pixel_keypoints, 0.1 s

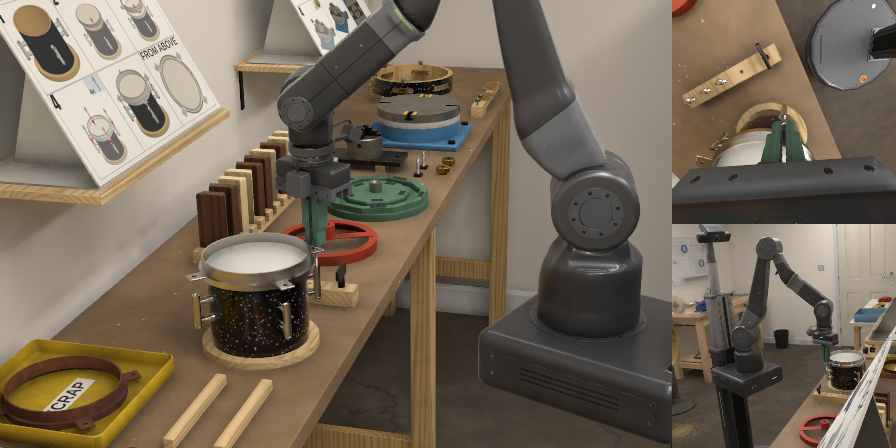R -31 20 1712, 3 93 36, 78 20 -59, 4. Base. Camera 1618, -3 -93 -36

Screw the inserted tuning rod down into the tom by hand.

R476407500472512504486523495 B500500500
